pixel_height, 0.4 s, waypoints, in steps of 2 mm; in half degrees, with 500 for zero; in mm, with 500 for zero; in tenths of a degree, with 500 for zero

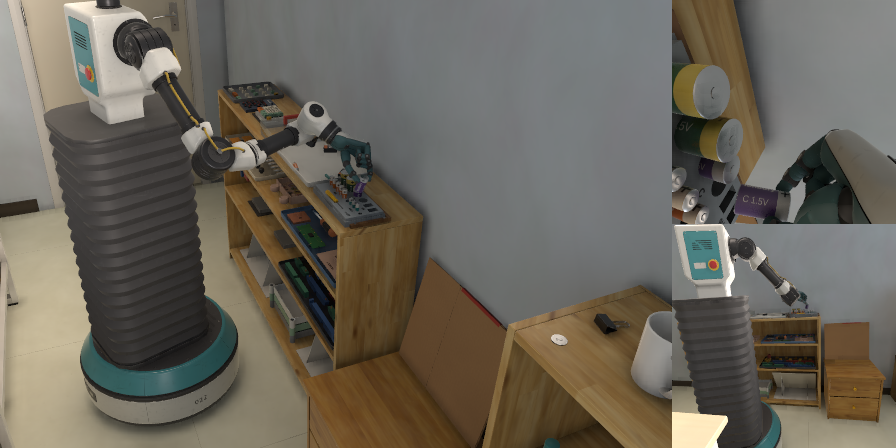R 96 756 1565, 28 65 -70, 92 4 40, 10, tips 15 30 124, 16 65 125, 6 45 63, -10 42 56, -22 42 51. Base. Camera 1723, 1 50 86, 100 -3 0

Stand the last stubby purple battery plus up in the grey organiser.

R362184474499499495490t501513496i501488496m500500500r500500500l501500500
